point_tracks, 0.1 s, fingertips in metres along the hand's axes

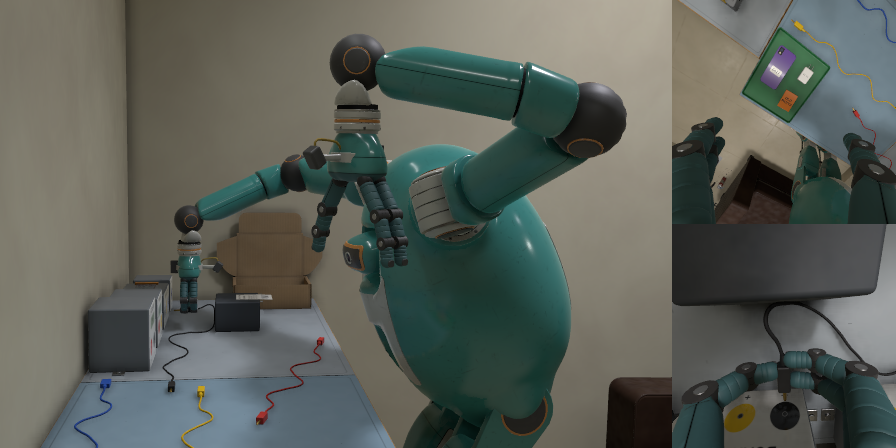R -367 223 1929, -1 99 10, 13 10 -99, 5, tips 0 -13 129, 12 8 129, -12 11 131. L 24 31 990, -2 99 11, -63 -9 77, 126, tips 0 75 145, 12 -74 147, -12 -74 147. Base. Camera 1224, 1 -99 -10
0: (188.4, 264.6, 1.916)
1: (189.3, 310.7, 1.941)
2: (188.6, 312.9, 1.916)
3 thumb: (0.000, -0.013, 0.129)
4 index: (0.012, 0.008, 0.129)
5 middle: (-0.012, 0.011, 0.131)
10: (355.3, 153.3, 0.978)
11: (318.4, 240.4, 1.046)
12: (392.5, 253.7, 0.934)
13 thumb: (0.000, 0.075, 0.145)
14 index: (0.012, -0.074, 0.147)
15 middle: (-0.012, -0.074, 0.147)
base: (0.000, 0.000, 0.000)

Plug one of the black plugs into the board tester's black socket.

0: (187.3, 264.8, 1.916)
1: (187.4, 311.1, 1.939)
2: (186.9, 312.9, 1.919)
3 thumb: (0.000, 0.010, 0.112)
4 index: (0.012, -0.010, 0.118)
5 middle: (-0.012, -0.011, 0.116)
10: (355.3, 153.3, 0.977)
11: (318.3, 240.4, 1.046)
12: (392.5, 253.7, 0.934)
